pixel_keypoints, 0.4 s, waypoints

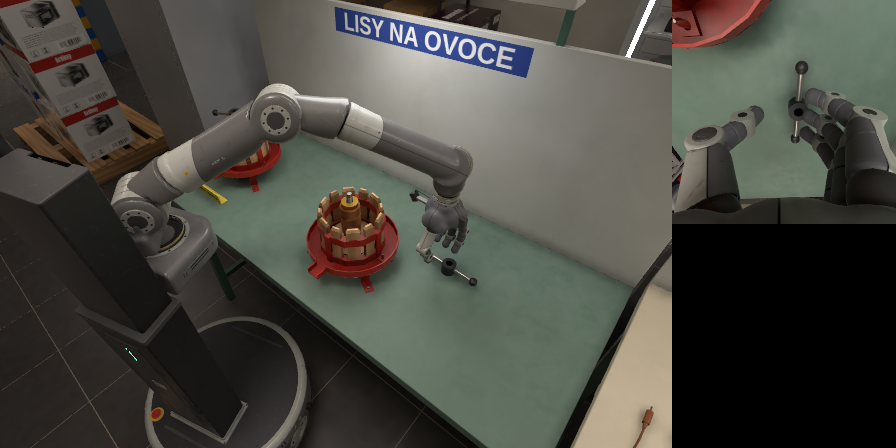R 278 66 1080, 7 71 70, 75 -50 43, 53, tips 0 -40 175, 30 36 178, 0 36 178, -30 36 178. Base. Camera 926, -7 -71 -70

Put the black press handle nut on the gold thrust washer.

R618500525605558521622534525t500499500i500503500m500503500r500503500 B500500500
